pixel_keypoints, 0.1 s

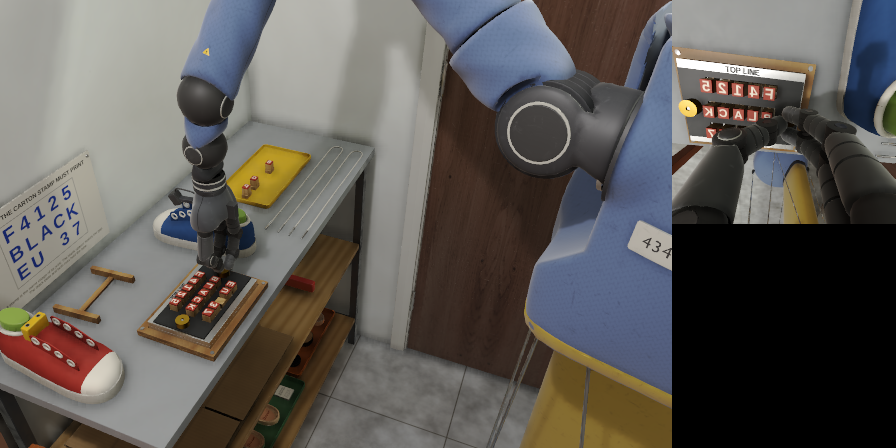R -232 75 1179, -2 79 61, 32 -57 76, 0, tips 0 -7 177, 15 7 178, -15 7 178. Base. Camera 1670, 2 -80 -60

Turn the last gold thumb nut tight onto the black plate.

R380482501385559500386550501t500501500i500500500m500499500 B500500500
